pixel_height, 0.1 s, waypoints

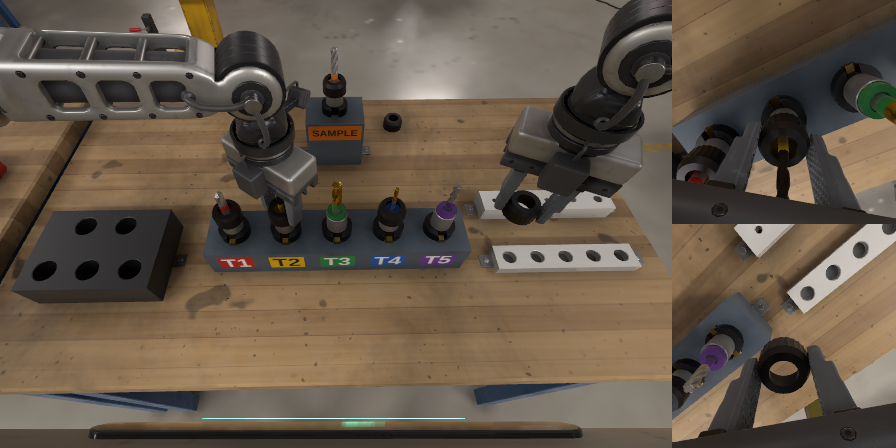R 241 344 250, 1 100 0, 90 -1 -43, 41. L -80 392 281, 0 100 0, 80 0 -60, 41. Base. Head 0 57. Camera 518, 0 84 54, 100 0 0

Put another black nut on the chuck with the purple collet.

R471171204500503501490 L281207124500556500490 B500500500 E502495
